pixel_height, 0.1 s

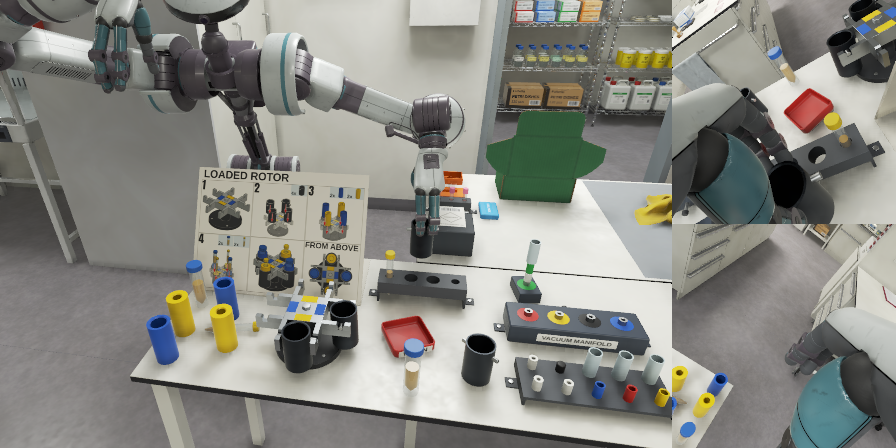R -394 180 922, 0 100 0, -15 0 -99, 119, tips 21 -14 152, 30 130 154, 6 130 155. L 189 538 945, 0 100 -2, 4 2 100, 45, tips 21 -24 153, 30 -91 155, 6 -90 154. Base. Camera 698, -1 50 87, 100 3 0

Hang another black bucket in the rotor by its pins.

R134072518t500500500 L417203210498502500485t503476495i499516496m500506498 B500500500
